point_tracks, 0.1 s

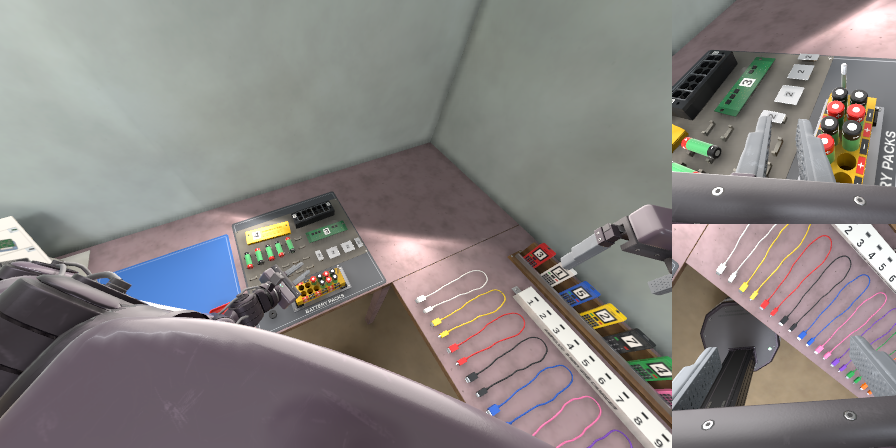R 430 76 378, 0 58 81, 94 28 -20, 110. L -103 142 752, 54 -33 77, 67 73 -16, 21. Base. Head 20 54. Camera 1608, 0 -58 -81
0: (710.2, 228.3, 0.281)
1: (565.9, 259.0, 0.391)
2: (664.1, 286.0, 0.365)
10: (272.5, 290.4, 0.660)
11: (305.7, 274.1, 0.749)
12: (297.1, 264.1, 0.756)
base: (0.000, 0.000, 0.000)
head: (0.351, 0.950)

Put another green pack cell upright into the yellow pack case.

0: (710.6, 228.5, 0.280)
1: (566.1, 259.1, 0.391)
2: (664.3, 286.1, 0.365)
10: (266.5, 278.6, 0.667)
11: (299.7, 271.4, 0.762)
12: (294.3, 259.4, 0.767)
